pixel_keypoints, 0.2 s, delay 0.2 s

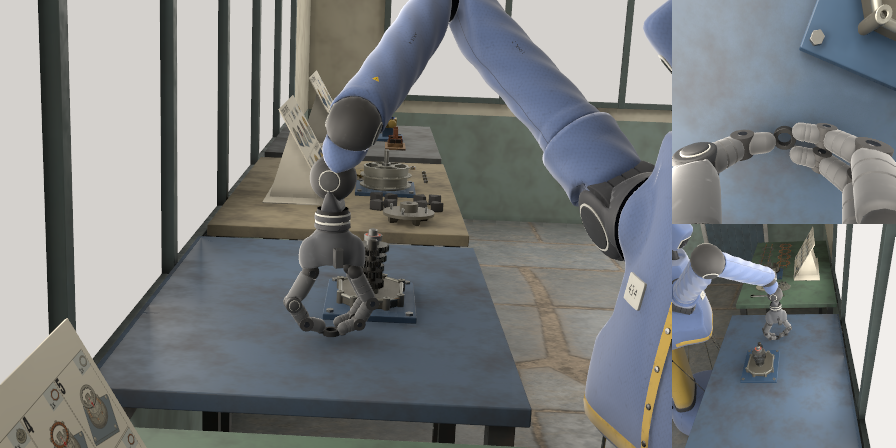R -9 181 1679, -2 98 22, 97 -4 24, 17, tips 0 -21 159, 15 19 160, -15 18 161. Base. Camera 567, 3 -97 -22

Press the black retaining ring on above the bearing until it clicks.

R496543499488645500502644498t500513493i500490494m500488494 B500500500
